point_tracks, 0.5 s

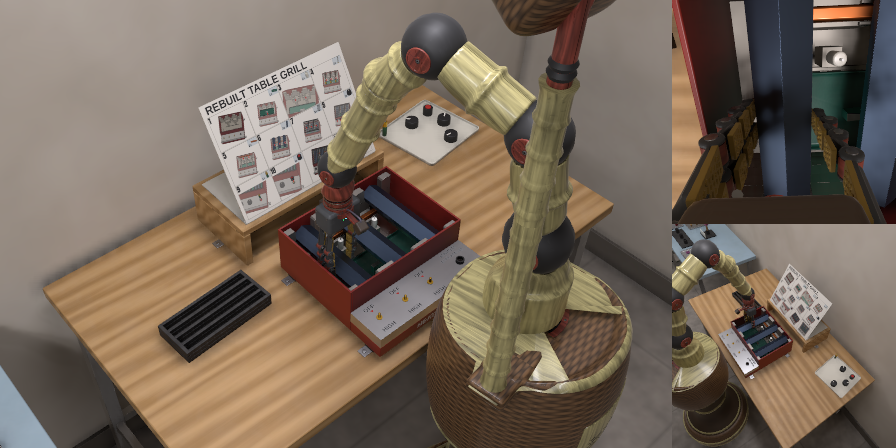R 7 80 1895, 1 71 71, 76 -47 45, 55. Base. Camera 1503, 0 -71 -70
0: (337.1, 220.9, 1.810)
1: (325.4, 265.7, 1.878)
2: (350.0, 249.8, 1.912)
base: (0.000, 0.000, 0.000)

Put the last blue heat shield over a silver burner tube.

0: (337.0, 221.1, 1.811)
1: (323.7, 266.9, 1.876)
2: (351.5, 248.9, 1.915)
